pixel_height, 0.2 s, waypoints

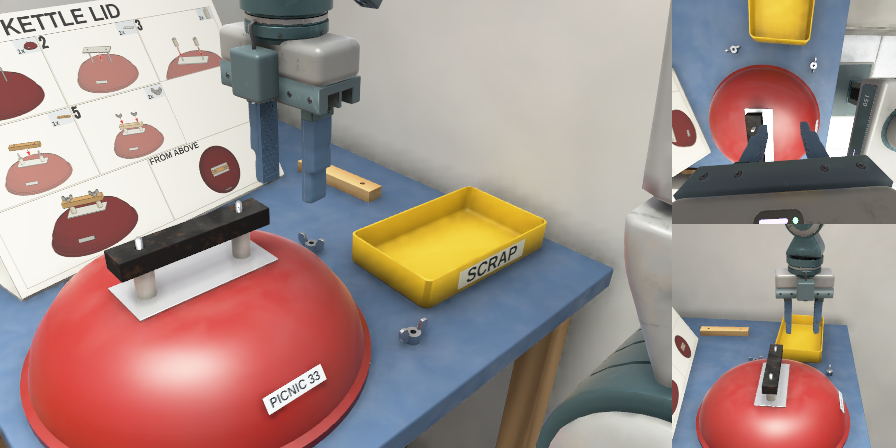R -34 223 475, 1 100 0, 75 -1 -67, 46. Base. Camera 408, 1 49 87, 100 -2 0

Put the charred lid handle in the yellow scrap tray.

R232166194499506501500 B500500500
